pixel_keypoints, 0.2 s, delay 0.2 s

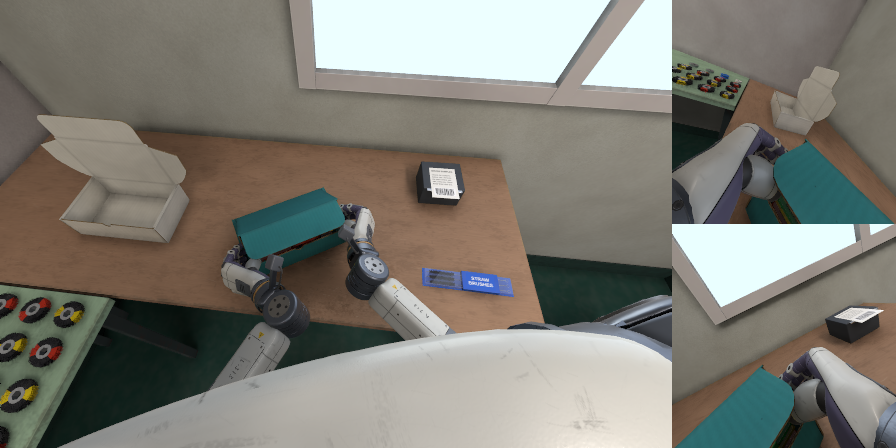R 6 -29 744, -62 -29 73, 68 -66 32, 1, tips 15 36 124, 22 54 126, 4 51 124, -12 52 120, -28 81 109. L -216 62 687, -11 -49 86, 99 -2 11, 8, tips 16 -34 125, 22 -59 127, 4 -55 125, -12 -54 120, -21 -52 108. Base. Head -14 57. Camera 719, 0 -54 -84

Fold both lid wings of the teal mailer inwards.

R532502505499486506502481503t499504499i499493497m500499500r500501501l500500500 L390616470419560479384562471t499525500i499473498m500469501r499468502l494468501 B500500500
